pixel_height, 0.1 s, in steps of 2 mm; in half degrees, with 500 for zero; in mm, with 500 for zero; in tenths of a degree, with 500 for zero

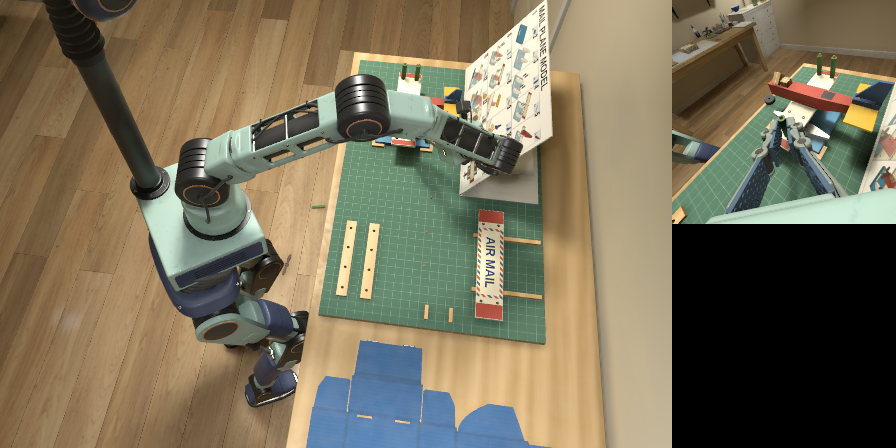R 186 1182 942, -50 54 67, 80 -1 60, 11. Base. Camera 2176, -1 87 50, 100 1 0

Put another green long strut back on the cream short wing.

R418129496500500500496 B500500500
